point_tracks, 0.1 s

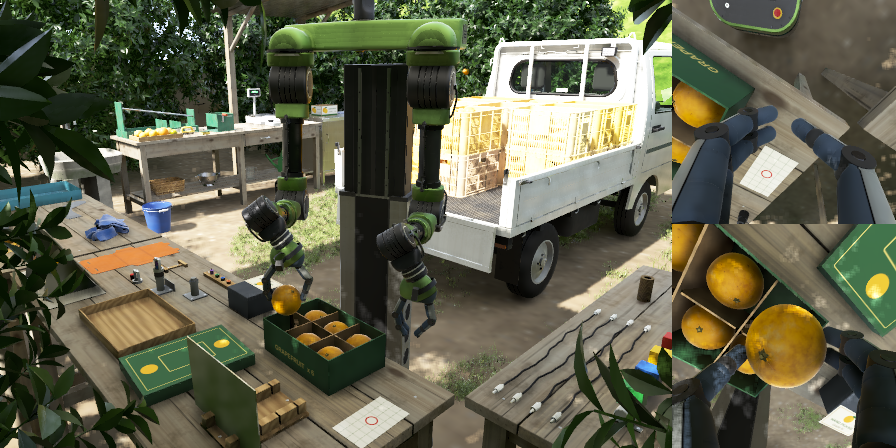R -133 191 1381, -4 95 30, -100 -6 8, 71, tips 0 -44 145, 12 44 147, -12 45 147. L 191 267 1290, -9 94 33, 93 20 -31, 14, tips 0 16 145, 12 -15 147, -12 -15 147. Base. Camera 1590, -1 -95 -30
0: (286.3, 252.3, 1.345)
1: (302.7, 294.9, 1.378)
2: (269.4, 292.4, 1.385)
3: (0.000, -0.044, 0.145)
4: (0.012, 0.044, 0.147)
5: (-0.012, 0.045, 0.147)
10: (417.4, 286.0, 1.250)
11: (417.1, 330.3, 1.285)
12: (404.1, 326.8, 1.295)
13: (0.000, 0.016, 0.145)
14: (0.012, -0.015, 0.147)
15: (-0.012, -0.015, 0.147)
base: (0.000, 0.000, 0.000)

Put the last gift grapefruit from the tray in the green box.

0: (287.2, 253.0, 1.344)
1: (301.2, 295.2, 1.378)
2: (273.3, 293.6, 1.383)
3: (0.000, -0.029, 0.143)
4: (0.012, 0.032, 0.146)
5: (-0.012, 0.030, 0.146)
10: (417.3, 285.9, 1.250)
11: (417.0, 330.2, 1.285)
12: (404.1, 326.7, 1.295)
